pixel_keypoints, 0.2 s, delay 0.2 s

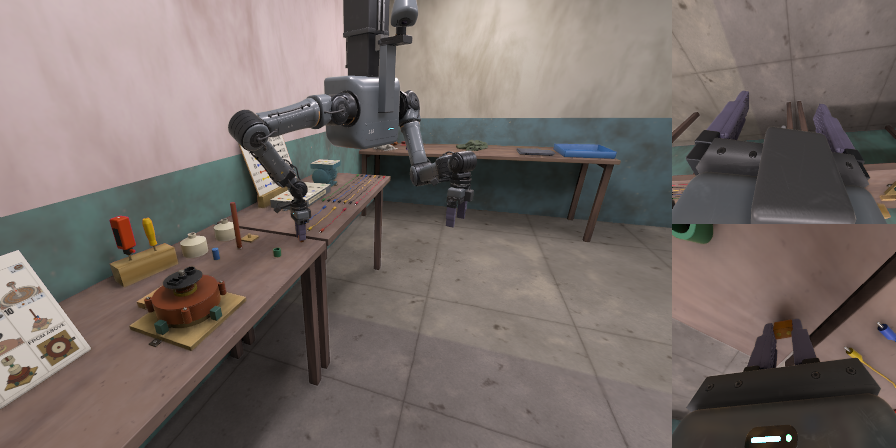R -148 50 1315, 2 92 38, -43 -34 84, 25. L 436 -18 1133, 3 93 38, -64 31 -70, 94. Base. Camera 1374, -3 -92 -38

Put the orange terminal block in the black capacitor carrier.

R449475441453518451452516436 L622444500 B500500500
